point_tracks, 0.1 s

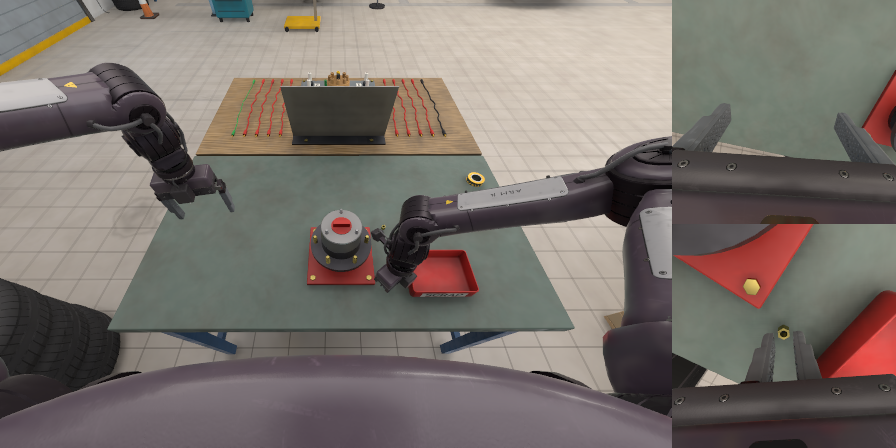R 152 166 669, 0 57 82, 77 -52 36, 19. L -321 -35 591, 0 57 82, 98 -15 10, 110. Base. Head 0 55. Camera 682, 0 -57 -82
0: (398.7, 263.8, 0.571)
1: (384.6, 286.8, 0.662)
2: (394.3, 278.2, 0.676)
10: (178.6, 172.8, 0.492)
11: (231.8, 205.1, 0.598)
12: (177.1, 212.7, 0.584)
base: (0.000, 0.000, 0.000)
head: (-0.001, 0.961)

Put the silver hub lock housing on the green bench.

0: (402.0, 252.4, 0.529)
1: (385.6, 280.3, 0.618)
2: (397.8, 268.0, 0.637)
10: (178.4, 172.9, 0.492)
11: (231.7, 205.2, 0.598)
12: (176.9, 212.8, 0.584)
head: (0.001, 0.962)
